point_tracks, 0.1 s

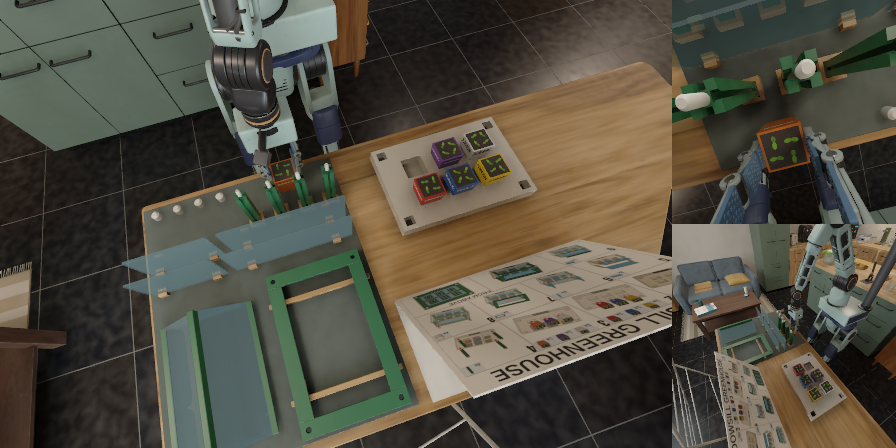R -118 -120 708, 4 38 93, -95 29 -8, 50. Base. Camera 673, -4 -37 -93
0: (269.4, 135.1, 0.596)
1: (296.8, 164.9, 0.710)
2: (266.6, 173.6, 0.705)
base: (0.000, 0.000, 0.000)

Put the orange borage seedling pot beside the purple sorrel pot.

0: (268.6, 133.1, 0.591)
1: (294.3, 164.0, 0.704)
2: (268.0, 171.6, 0.700)
